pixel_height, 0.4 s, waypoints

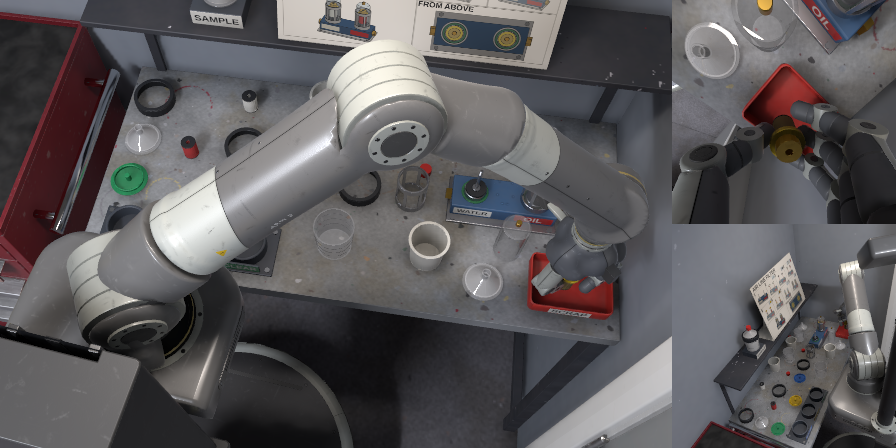R 368 1110 456, 8 100 5, 86 -9 51, 22, tips 0 -22 175, 30 16 176, 0 24 179, -30 14 176. Base. Camera 1199, -1 90 45, 100 1 0

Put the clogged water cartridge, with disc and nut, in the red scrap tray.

R565277074500518500485t500508497i500501500m500486495r500501500 B500500500
